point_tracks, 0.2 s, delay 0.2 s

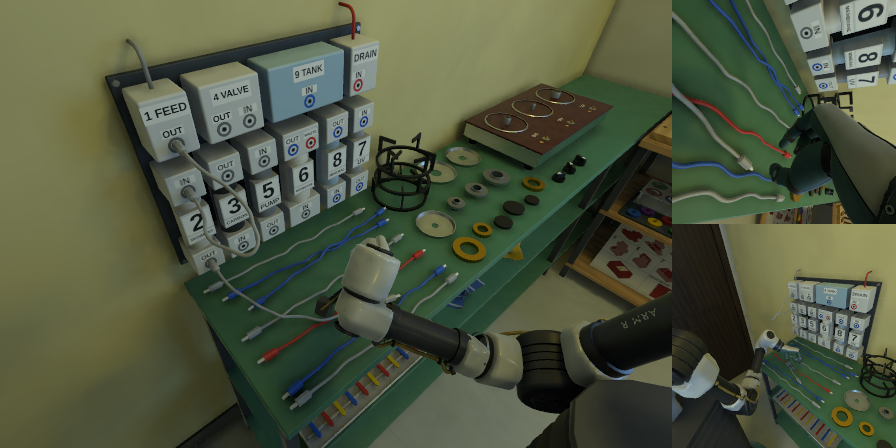R 94 110 765, 49 49 73, -40 -61 68, 12, tips 15 28 124, 15 66 125, 7 43 74, -10 40 66, -21 39 59. Base. Camera 1481, 1 -74 -67
0: (354.4, 250.9, 0.678)
1: (384.1, 281.3, 0.754)
2: (376.7, 270.4, 0.776)
3: (0.015, 0.028, 0.124)
4: (0.015, 0.066, 0.125)
5: (0.007, 0.043, 0.074)
6: (-0.010, 0.040, 0.066)
7: (-0.021, 0.039, 0.059)
base: (0.000, 0.000, 0.000)

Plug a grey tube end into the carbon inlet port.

0: (358.5, 263.5, 0.707)
1: (388.6, 293.0, 0.778)
2: (382.5, 281.7, 0.801)
3: (0.015, 0.027, 0.124)
